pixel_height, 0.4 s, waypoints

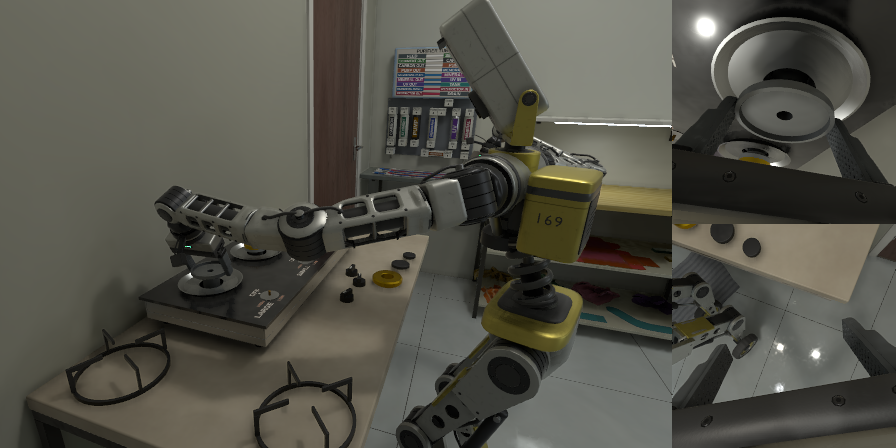R 475 282 1283, -45 88 -11, -23 0 97, 110. L -300 394 821, 11 89 45, -97 0 23, 89. Base. Camera 517, 1 32 95, 100 -2 0

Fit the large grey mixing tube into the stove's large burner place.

R469185235500499500501 L209270115500500500491 B500500500
